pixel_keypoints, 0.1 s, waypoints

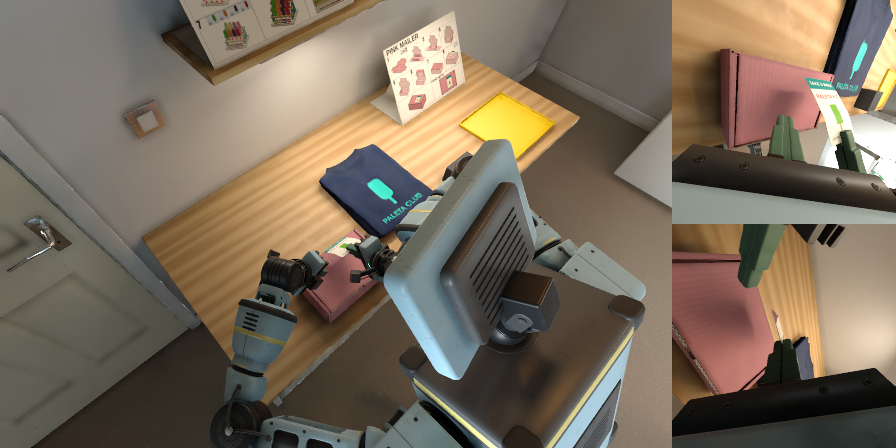R 43 68 1019, -54 -19 82, -39 -81 -44, 0. L -39 131 1023, 39 9 92, 64 -74 -20, 0. Base. Camera 1090, 0 -54 -84

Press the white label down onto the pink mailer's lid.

R543565527517549522515544526 L464572500488564499482575501 B500500500
